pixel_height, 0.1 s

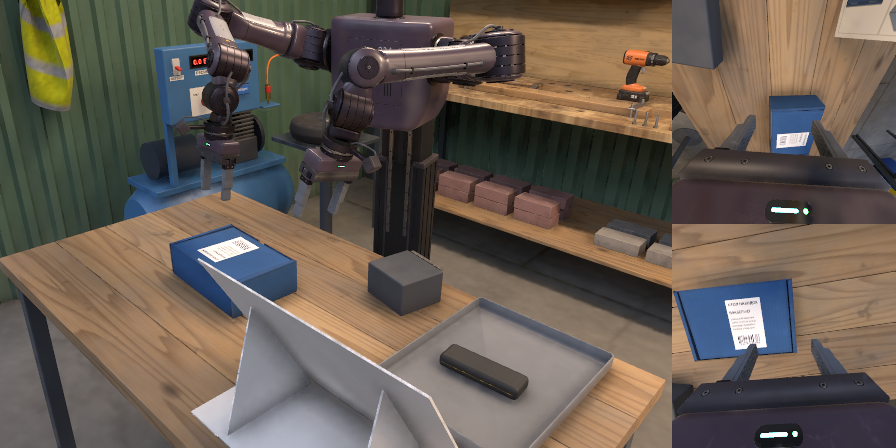R -272 480 1246, -11 99 -10, -66 0 75, 77. L -36 444 1053, -31 95 5, -74 -20 -65, 80. Base. Camera 666, 0 41 91, 100 -1 0

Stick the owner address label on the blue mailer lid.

R206174210500500500513 L315208221500500500500 B500500500
